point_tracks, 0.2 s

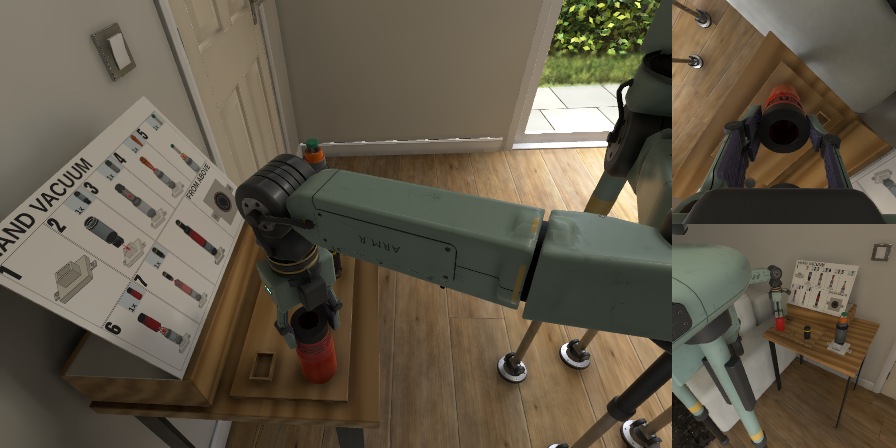R -40 152 549, 8 74 66, -81 44 -38, 56. Base. Camera 618, -8 -74 -67
0: (296.5, 271.9, 0.469)
1: (329.3, 310.7, 0.563)
2: (287.1, 337.9, 0.534)
base: (0.000, 0.000, 0.000)

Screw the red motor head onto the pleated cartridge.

0: (296.1, 269.3, 0.466)
1: (327.4, 309.9, 0.559)
2: (288.2, 335.0, 0.532)
